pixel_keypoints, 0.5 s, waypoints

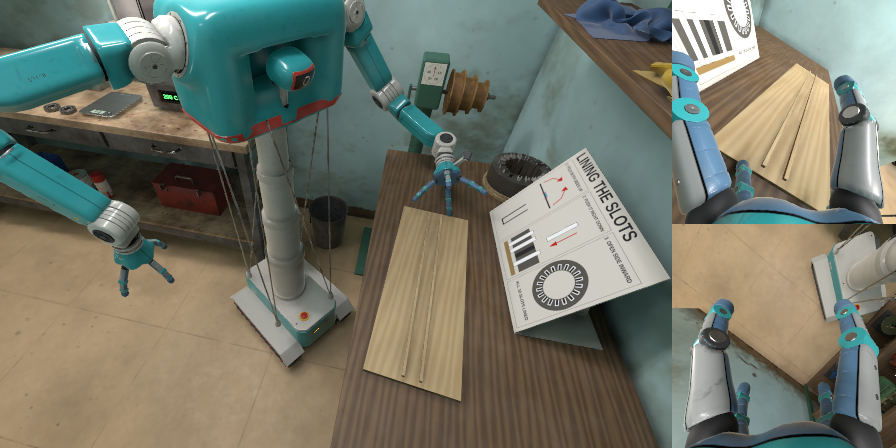R -488 113 836, -19 55 82, 92 39 -5, 126, tips 0 -73 123, 72 0 123, 0 72 123, -72 0 123. L 333 -71 961, -9 86 -50, -30 -50 -81, 126, tips 0 72 123, 98 0 107, 0 -76 123, -98 0 106. Base. Camera 1605, 3 -71 -71

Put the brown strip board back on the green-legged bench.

R295530500t500500500i500500500m500500500r500500500 L616428471620455466620497470t500501500i500500500m500501501r500500501 B500500500
